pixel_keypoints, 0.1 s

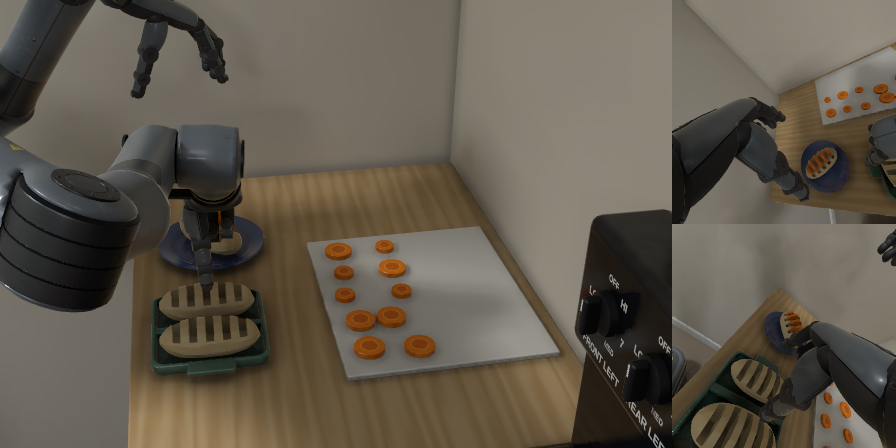R -173 42 1210, -1 87 50, -15 -50 86, 65, tips 17 -10 122, 28 100 126, 6 44 75, -13 40 67. L -213 -196 1245, 0 87 50, -83 28 -48, 96, tips 17 13 122, 29 -106 123, 6 -107 125, -18 -107 121. Base. Camera 1637, 0 -87 -50

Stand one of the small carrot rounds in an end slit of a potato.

R382424504384564510387526497t500517496i499491499m500500500r500500500 L336155500 B500500500
